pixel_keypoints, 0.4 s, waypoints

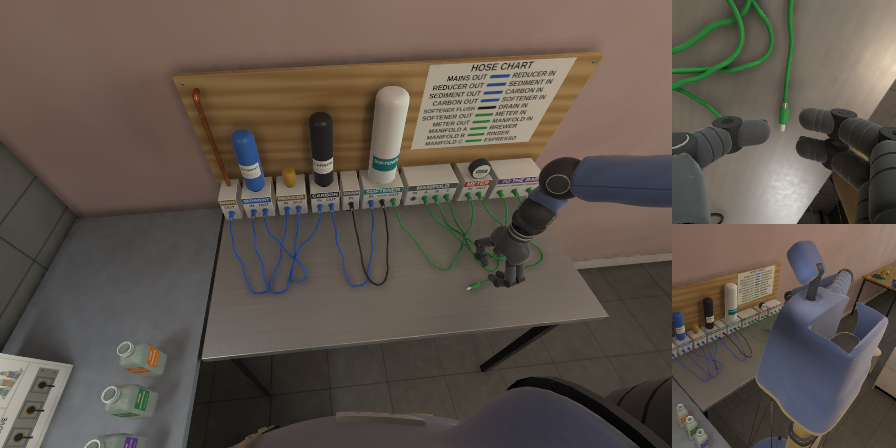R 459 140 914, -4 64 76, 39 71 -58, 25, tips 0 -24 159, 15 23 160, -15 23 160. Base. Head -9 51. Camera 890, -1 -63 -78

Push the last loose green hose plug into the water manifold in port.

R665543528642567525652585526t500500500i500500500m500500500 B500500500 E500500
